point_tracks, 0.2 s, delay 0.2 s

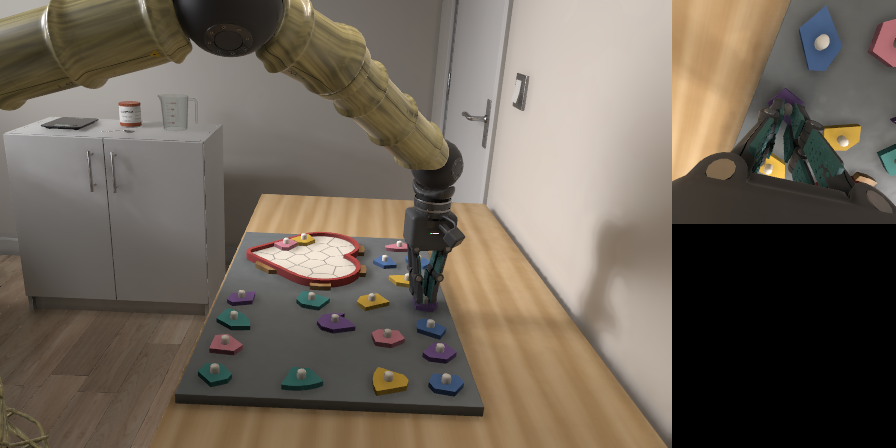R 157 117 1084, -5 94 33, -99 0 -16, 12. Base. Camera 1310, 4 -94 -33
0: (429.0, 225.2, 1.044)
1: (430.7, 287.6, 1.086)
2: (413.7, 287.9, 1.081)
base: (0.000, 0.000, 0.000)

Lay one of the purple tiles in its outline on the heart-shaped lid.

0: (413.6, 207.9, 1.051)
1: (413.0, 270.4, 1.093)
2: (402.7, 271.1, 1.088)
